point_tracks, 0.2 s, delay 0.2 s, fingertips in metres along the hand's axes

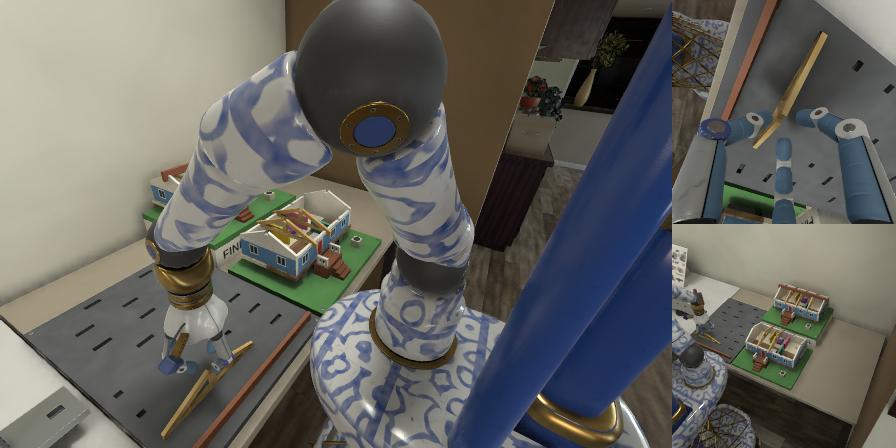R -225 236 527, -7 86 51, -88 -30 38, 31, tips 0 -23 147, 20 12 147, -21 12 146. Base. Camera 558, 7 -86 -51
0: (194.5, 309.2, 0.465)
1: (216.5, 365.1, 0.517)
2: (195.8, 351.5, 0.536)
3 thumb: (0.000, -0.023, 0.147)
4 index: (0.020, 0.012, 0.147)
5 middle: (-0.021, 0.012, 0.146)
base: (0.000, 0.000, 0.000)

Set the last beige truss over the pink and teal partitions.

0: (197.0, 319.9, 0.479)
1: (215.1, 371.2, 0.533)
2: (200.8, 361.6, 0.547)
3 thumb: (0.000, -0.015, 0.147)
4 index: (0.013, 0.008, 0.147)
5 middle: (-0.014, 0.009, 0.146)
